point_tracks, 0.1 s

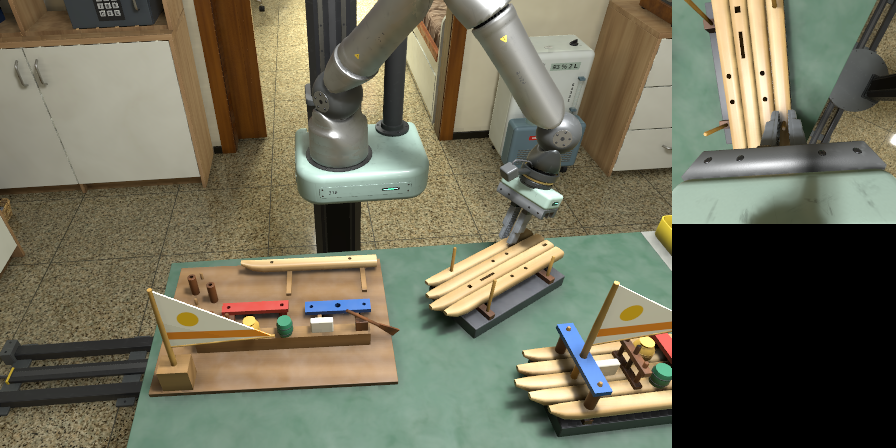R 350 23 1056, -24 84 48, -54 -53 66, 11. Camera 780, -3 -77 -64
0: (533.4, 181.9, 0.998)
1: (513.9, 238.5, 1.046)
2: (502.2, 230.1, 1.066)

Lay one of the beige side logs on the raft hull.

0: (534.8, 176.8, 0.990)
1: (515.1, 234.0, 1.038)
2: (503.3, 225.6, 1.058)
